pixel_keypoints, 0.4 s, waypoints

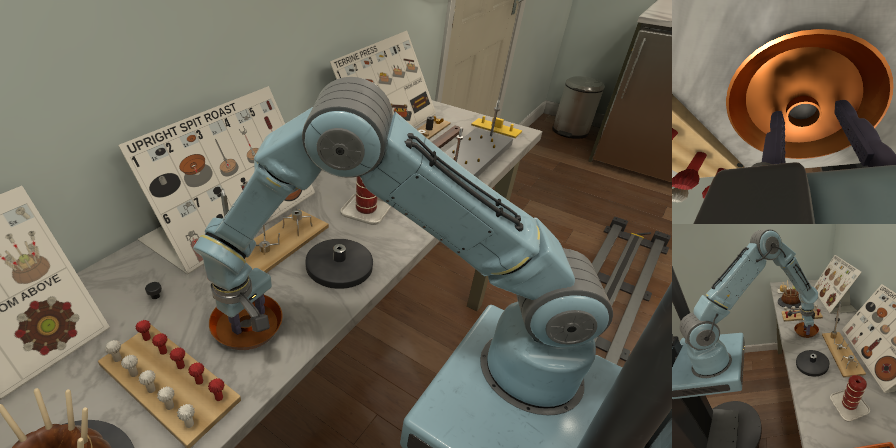R -185 192 920, 0 81 59, 62 -46 64, 51. Base. Camera 722, 1 -80 -60

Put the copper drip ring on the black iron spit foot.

R395579501396657515409641487
